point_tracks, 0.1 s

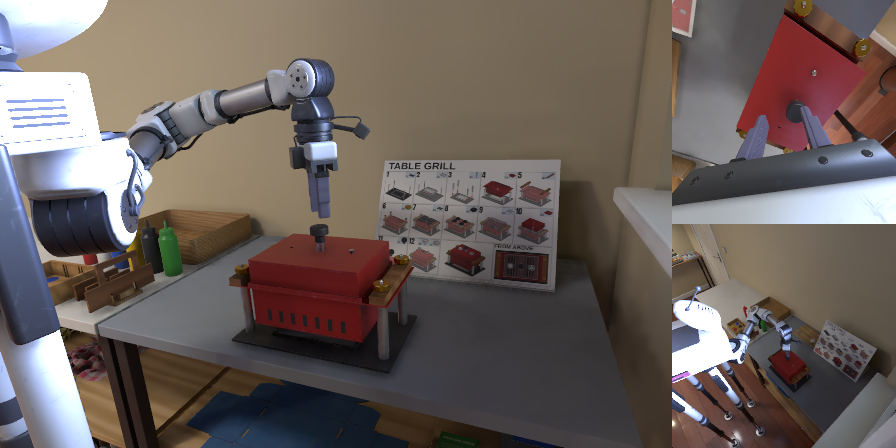R -29 -29 768, 6 96 27, 29 24 -93, 46. Base. Camera 423, -6 -96 -28
0: (313.9, 140.5, 0.735)
1: (314.7, 203.3, 0.798)
2: (323.7, 210.8, 0.737)
base: (0.000, 0.000, 0.000)

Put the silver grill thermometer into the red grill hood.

0: (317.8, 137.8, 0.761)
1: (314.3, 198.8, 0.827)
2: (331.7, 205.9, 0.760)
